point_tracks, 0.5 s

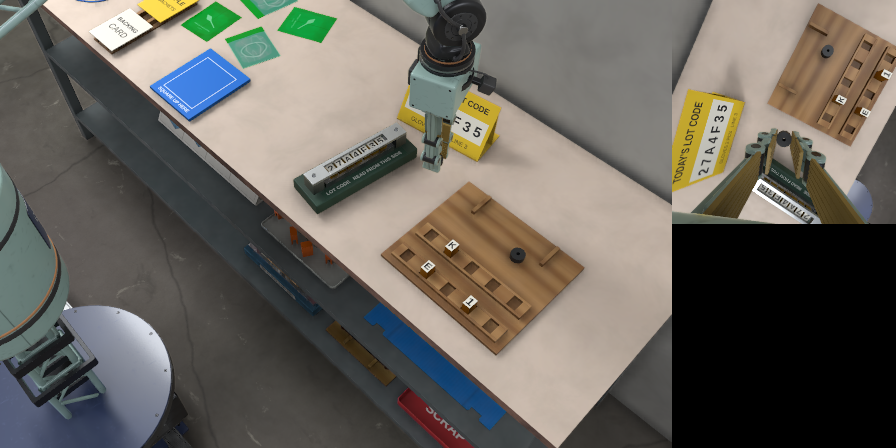R 193 -135 1361, 4 57 82, -47 74 -49, 27. Base. Camera 1986, -3 -57 -82
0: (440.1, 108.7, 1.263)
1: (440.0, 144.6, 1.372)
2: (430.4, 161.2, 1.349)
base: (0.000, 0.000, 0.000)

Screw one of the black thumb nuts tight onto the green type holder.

0: (401.8, 72.0, 1.328)
1: (397.8, 109.3, 1.437)
2: (399.5, 123.6, 1.415)
